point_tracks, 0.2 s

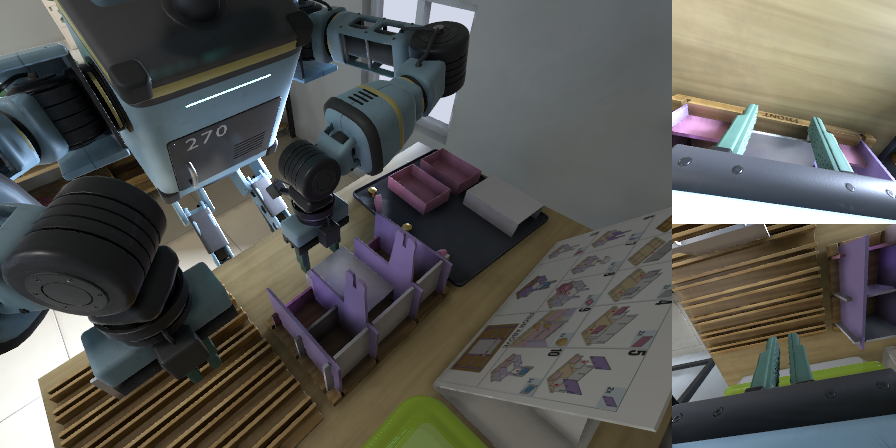R -150 156 373, 4 68 73, 75 -51 43, 12. L -30 63 639, 4 68 73, 75 -51 43, 60. Base. Camera 1322, -4 -68 -73
0: (154.0, 310.3, 0.285)
1: (187.8, 372.7, 0.366)
2: (213.9, 353.1, 0.380)
10: (313.8, 211.7, 0.551)
11: (334.9, 244.5, 0.656)
12: (302.7, 267.6, 0.622)
base: (0.000, 0.000, 0.000)

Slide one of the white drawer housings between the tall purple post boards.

0: (154.3, 310.3, 0.285)
1: (187.9, 372.7, 0.366)
2: (214.1, 353.1, 0.380)
10: (317.9, 214.7, 0.544)
11: (338.5, 247.3, 0.650)
12: (306.2, 270.8, 0.615)
